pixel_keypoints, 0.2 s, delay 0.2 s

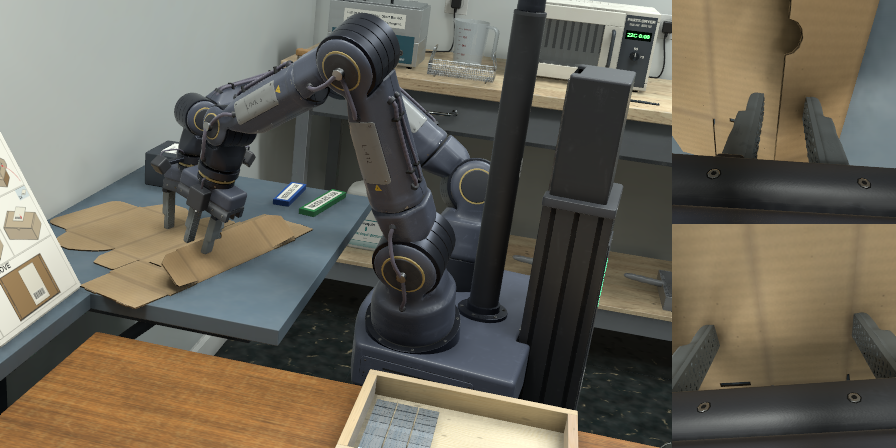R -272 10 1683, -9 94 34, -85 -25 46, 104. L -238 29 1540, -30 84 44, 80 48 -37, 30. Base. Camera 617, 9 -94 -34

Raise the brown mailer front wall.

R360425501384528501331502502 L396407477393512476367490477 B500500500
